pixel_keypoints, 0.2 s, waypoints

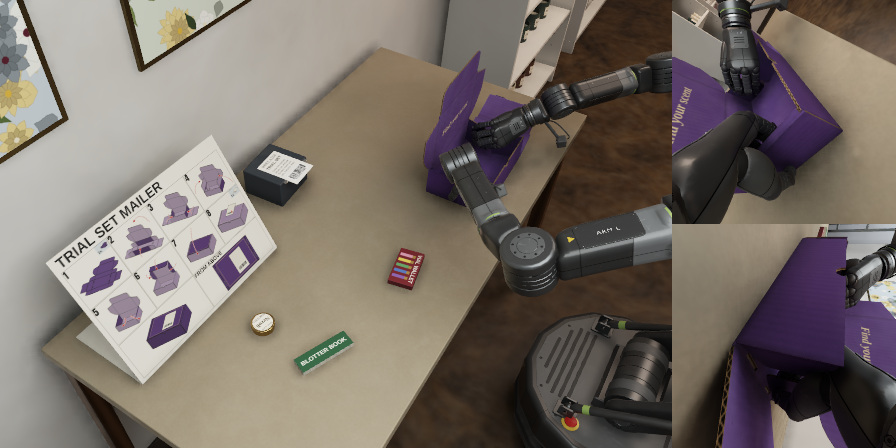R 381 -220 1678, -61 8 79, -62 57 -54, 0, tips 15 36 123, 21 48 125, 5 49 123, -12 48 121, -27 49 109. L 291 -74 1539, -20 57 80, -53 62 -57, 16, tips 15 -33 122, 21 -64 124, 4 -64 123, -13 -65 122, -28 -68 109. Base. Camera 1089, 0 -69 -73

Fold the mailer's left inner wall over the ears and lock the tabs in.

R678366502643375502639381502t501523490i498483491m500495497r500498499l500500500 L631414491615458502619449494t503481494i500511497m500506500r500505500l500505500 B500500500
